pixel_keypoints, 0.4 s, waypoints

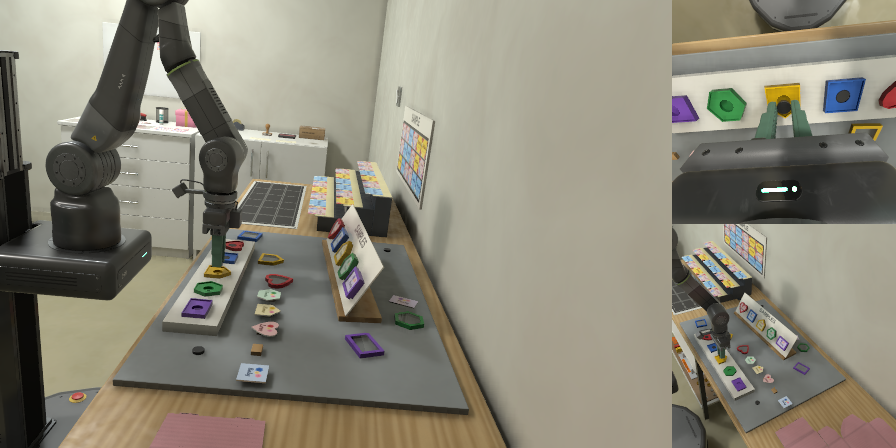R -256 76 1117, -10 95 29, 0 -29 96, 19. Base. Camera 487, 10 -95 -29

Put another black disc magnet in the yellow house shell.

R384480504380565499385553508 B500500500
